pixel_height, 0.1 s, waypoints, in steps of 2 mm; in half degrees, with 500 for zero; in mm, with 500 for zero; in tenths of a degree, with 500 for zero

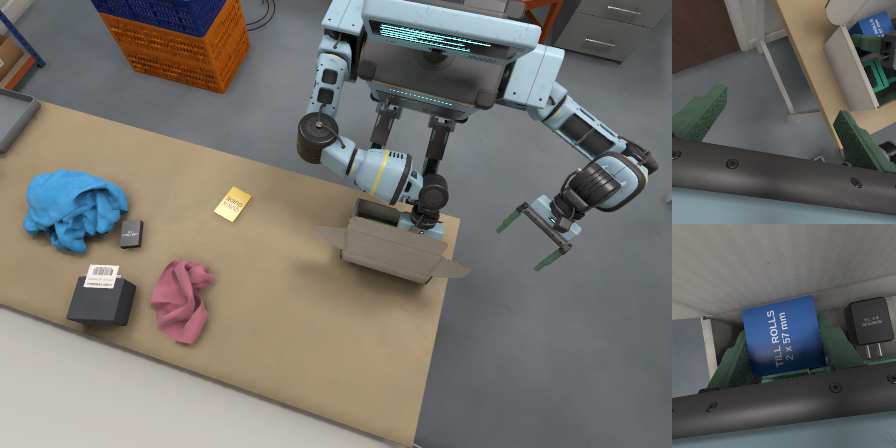R 204 1019 342, -18 82 -55, -95 -1 30, 63. L 448 898 335, -44 83 -34, -61 0 79, 110. Base. Camera 1848, 1 92 40, 100 -1 0

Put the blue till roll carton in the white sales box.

R406263397499502500490 L519246475500500500500 B500501500
